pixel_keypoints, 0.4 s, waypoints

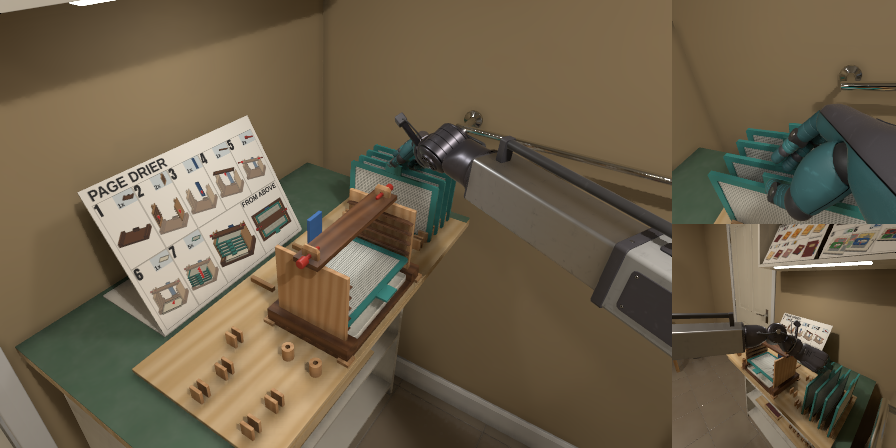R 136 -145 1075, -56 31 77, 56 -54 62, 16, tips 15 32 122, 23 63 123, 6 63 123, -9 31 79, -18 32 70. Base. Camera 695, 2 -82 -57

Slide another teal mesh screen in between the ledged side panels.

R595381515554421516561412512t500503500i500497499m500497500r500500499l500500500
